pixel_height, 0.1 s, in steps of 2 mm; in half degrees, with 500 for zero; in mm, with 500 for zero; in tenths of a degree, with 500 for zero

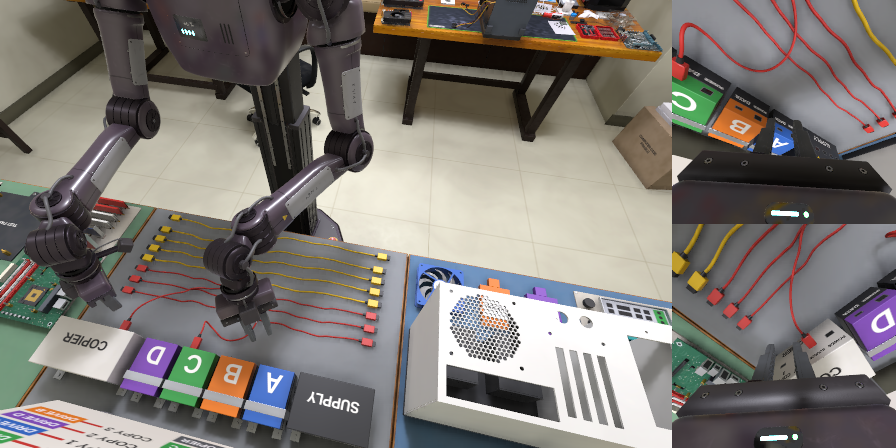R -510 690 269, -6 99 -11, 68 -4 -73, 25. L -161 691 199, 15 92 -36, 92 0 39, 25. Base. Camera 1540, 1 82 58, 100 -1 0

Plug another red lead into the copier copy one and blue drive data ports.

R111292425499530506500 L288331424500470500500 B500500500
